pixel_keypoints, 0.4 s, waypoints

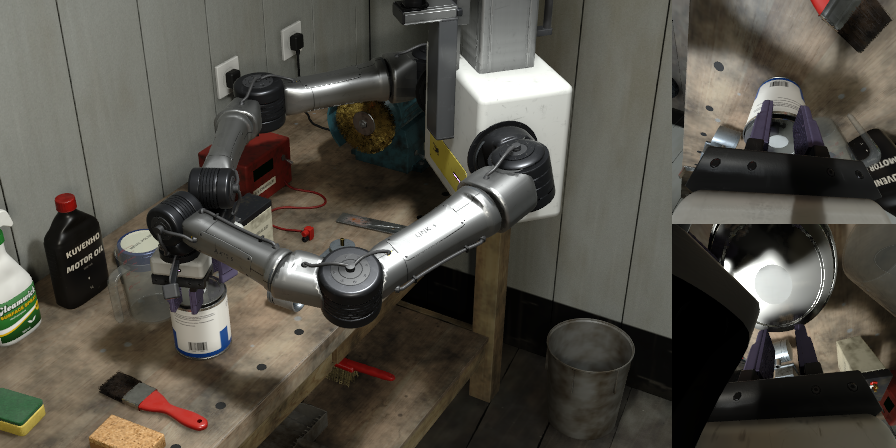R -212 84 1877, 3 85 53, -74 -34 58, 28. L -264 137 1793, 3 85 53, -98 -9 19, 28. Base. Camera 1191, -3 -85 -53

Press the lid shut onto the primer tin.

R380490503 L344538503339619503364624503 B500500500
